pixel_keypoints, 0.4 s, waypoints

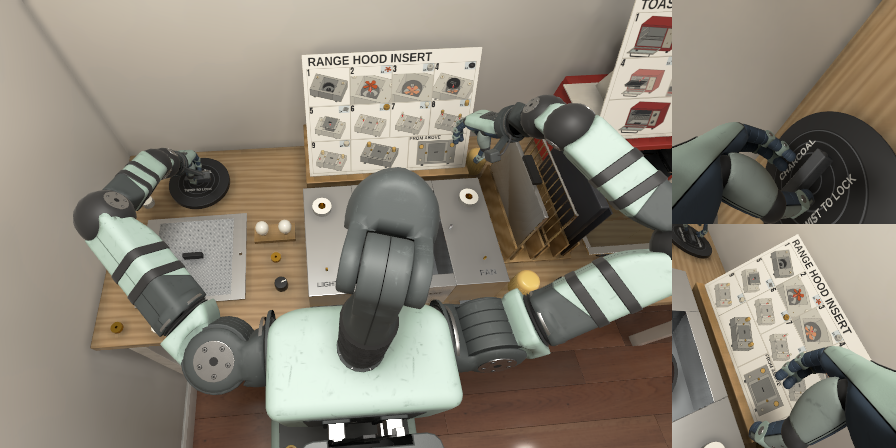R 278 -159 843, -2 48 88, -49 -77 41, 48, tips 12 9 105, 20 69 106, 5 70 105, -8 34 55. L -395 -138 1127, -2 50 87, 7 87 -49, 31, tips 13 -17 104, 20 -61 105, 5 -61 105, -8 -34 56. Base. Camera 975, 1 -49 -87

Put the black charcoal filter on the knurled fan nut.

R650324499641405498619369501t500500500i500500500m500500500r500500500 L348390512361439514362423507t500493500i500508500m500508500r500501499 B500500500
